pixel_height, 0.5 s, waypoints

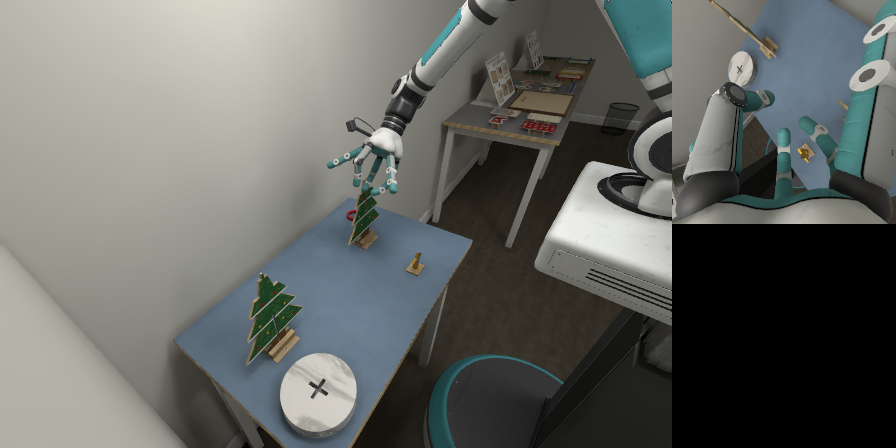R 55 416 701, -46 75 -48, 61 66 44, 42, tips 0 -31 146, 112 -37 130, 16 23 146, -16 23 146, -112 -36 130. Camera 702, -3 61 79, 100 5 0

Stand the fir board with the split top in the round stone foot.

R369182265475526478495t500503500i501500499m500500501r500500501l499500499
